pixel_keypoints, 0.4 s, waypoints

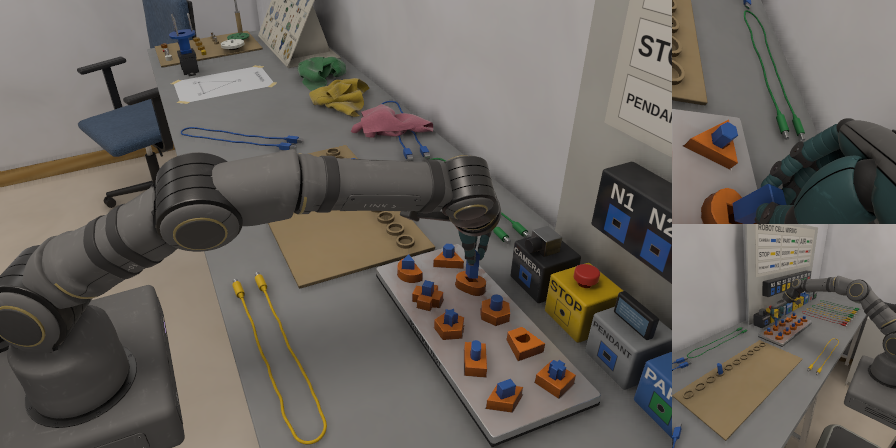R 212 47 874, 8 81 59, 50 -54 68, 5, tips 13 30 104, 20 48 105, 5 46 105. Base. Camera 635, -7 -82 -56

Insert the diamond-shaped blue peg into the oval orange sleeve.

R640456509633558510638547506t502509497i499493498m500497499 B500500500
